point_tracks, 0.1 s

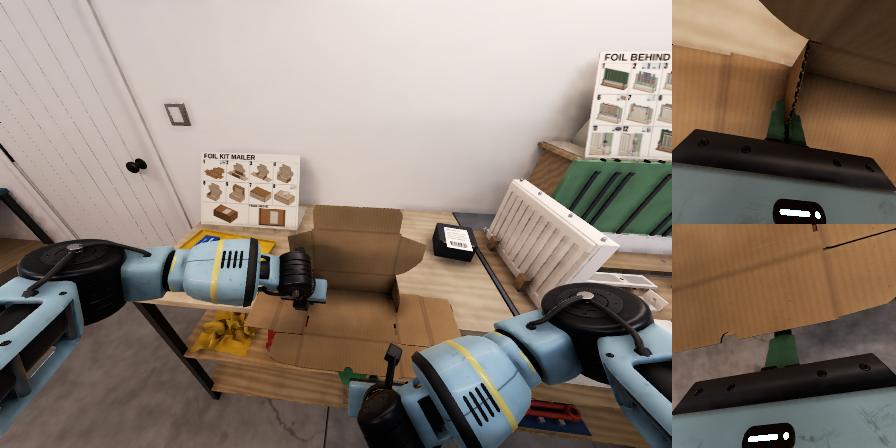R 84 354 500, 5 34 94, 100 6 -8, 0. L -74 213 628, 4 54 84, 99 7 -10, 2. Base. Head 5 35. Camera 1402, 0 -82 -57
0: (380.1, 403.8, 0.387)
1: (368.2, 380.9, 0.501)
2: (377.2, 382.0, 0.499)
10: (301.1, 285.8, 0.528)
11: (312.4, 299.4, 0.627)
12: (304.6, 298.6, 0.629)
base: (0.000, 0.000, 0.000)
head: (0.087, 0.611)

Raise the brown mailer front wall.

0: (381.9, 390.9, 0.374)
1: (369.0, 370.7, 0.487)
2: (378.5, 371.7, 0.486)
10: (301.5, 288.2, 0.536)
11: (312.1, 301.5, 0.635)
12: (305.2, 300.8, 0.637)
